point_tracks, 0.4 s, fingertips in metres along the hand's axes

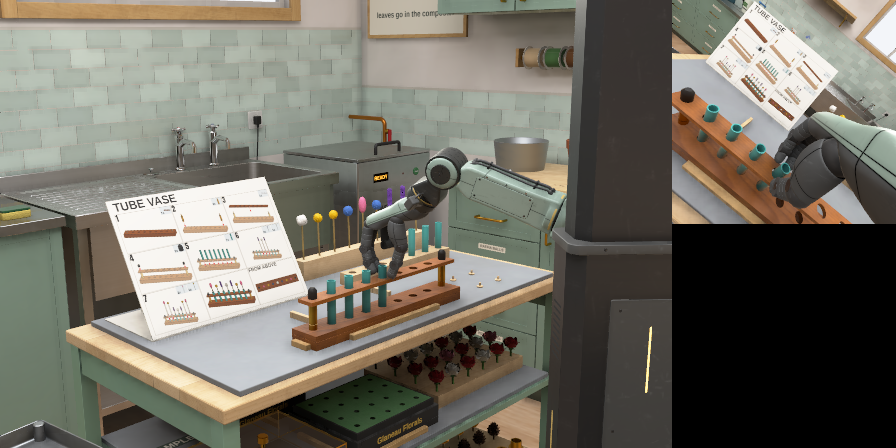R 99 92 1717, -5 97 25, -76 -20 62, 23, tips 20 34 149, 31 76 150, 8 76 150, -13 51 70. Base. Camera 592, -1 -98 -22
0: (386.0, 211.3, 1.687)
1: (390.6, 269.2, 1.704)
2: (374.3, 264.4, 1.731)
3 thumb: (0.020, 0.034, 0.149)
4 index: (0.031, 0.076, 0.150)
5 middle: (0.008, 0.076, 0.150)
6 ring: (-0.013, 0.051, 0.070)
base: (0.000, 0.000, 0.000)

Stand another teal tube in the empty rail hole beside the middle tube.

0: (386.0, 210.0, 1.686)
1: (391.2, 268.0, 1.702)
2: (373.6, 262.9, 1.731)
3 thumb: (0.020, 0.033, 0.149)
4 index: (0.031, 0.079, 0.150)
5 middle: (0.008, 0.079, 0.150)
6 ring: (-0.013, 0.048, 0.079)
